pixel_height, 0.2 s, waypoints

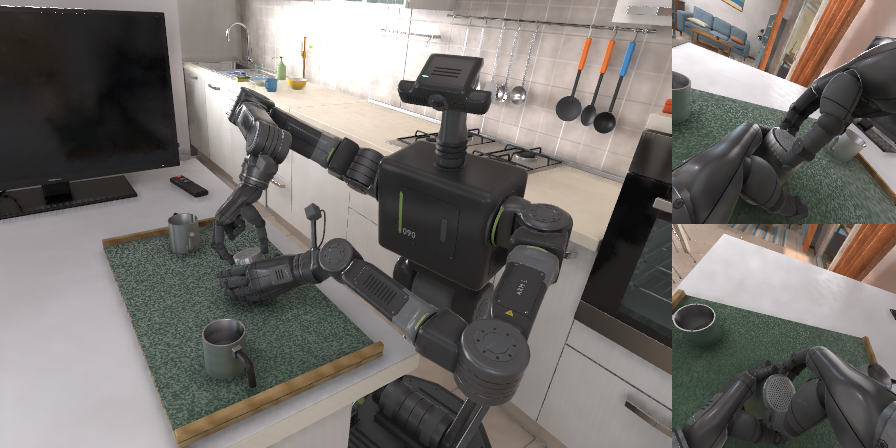R -154 457 768, 29 94 -16, -94 25 -25, 51, tips 19 11 125, 23 78 125, 5 78 125, -10 43 56, -22 42 51. L -153 506 785, -51 47 72, 81 -2 59, 94, tips 16 5 125, 21 -107 123, 3 -99 125, -13 -100 122, -28 -103 103. Base. Camera 561, 3 45 89, 100 -6 0

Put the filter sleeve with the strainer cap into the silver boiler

R245252104500500500485t499538491i499481496m501483495r500499500l501499501 L248268056500500500502t499507498i500501501m500493499r500493500l500498499 B500500500
